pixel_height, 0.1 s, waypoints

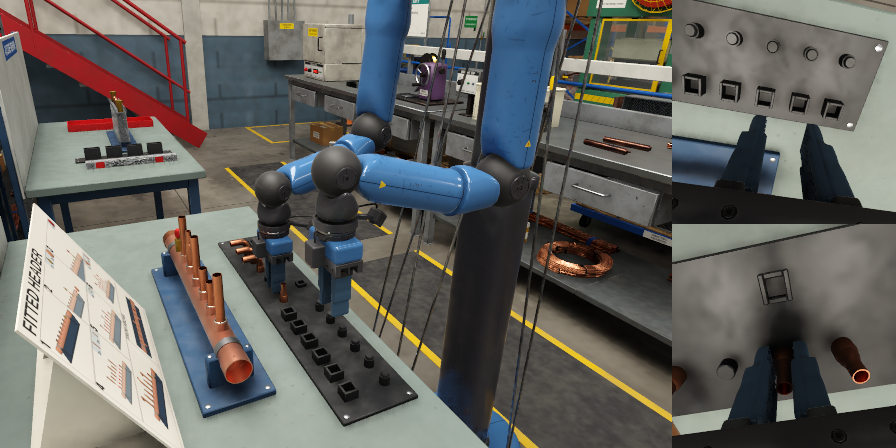R -123 543 952, 0 100 0, 46 0 -89, 18. L 6 426 691, 0 100 0, 47 0 -88, 32. Base. Camera 555, 1 38 92, 100 -2 0

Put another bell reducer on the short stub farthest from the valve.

R275277027500500500482 L332301129500499500500 B500500500
